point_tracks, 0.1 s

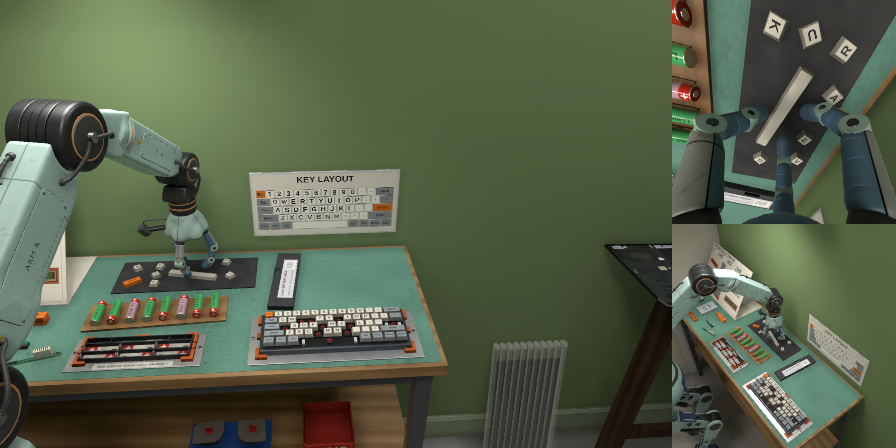R -343 99 1184, -1 87 49, 16 -49 86, 41, tips 0 -28 147, 25 14 146, -25 14 147. Base. Camera 716, 1 -86 -50
0: (184.5, 220.6, 1.125)
1: (186.3, 271.7, 1.158)
2: (196.7, 257.4, 1.210)
3: (0.000, -0.028, 0.147)
4: (0.025, 0.014, 0.146)
5: (-0.025, 0.014, 0.147)
base: (0.000, 0.000, 0.000)

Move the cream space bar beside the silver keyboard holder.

0: (185.0, 223.5, 1.129)
1: (187.6, 273.1, 1.166)
2: (196.2, 261.2, 1.210)
3: (0.000, -0.023, 0.147)
4: (0.021, 0.012, 0.146)
5: (-0.020, 0.011, 0.147)
